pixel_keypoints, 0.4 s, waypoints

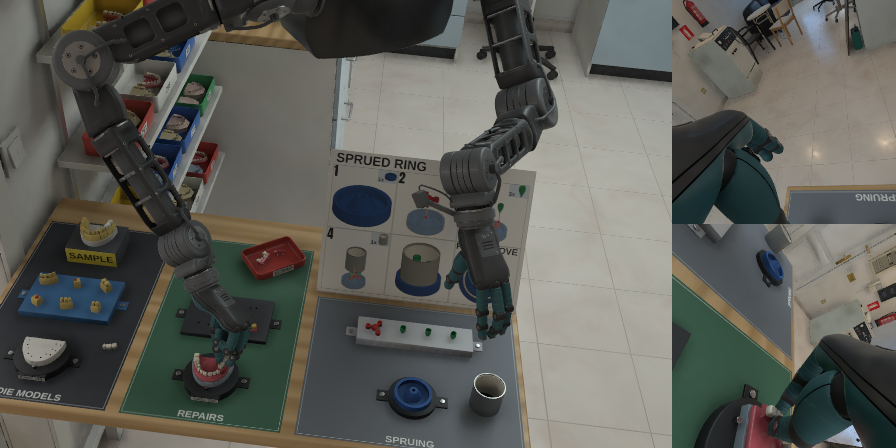R -202 244 1408, -17 95 27, 91 26 -33, 0, tips 15 37 125, 16 58 126, 7 43 68, -10 41 60. L 214 135 1258, -11 78 62, -39 -61 69, 96, tips 15 12 123, 21 -106 124, 4 -106 125, -13 -107 122. Camera 2053, 6 -77 -63

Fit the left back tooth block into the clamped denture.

R398612503t501506498i501494498m500500501r500500501 L646539500612587500648659500
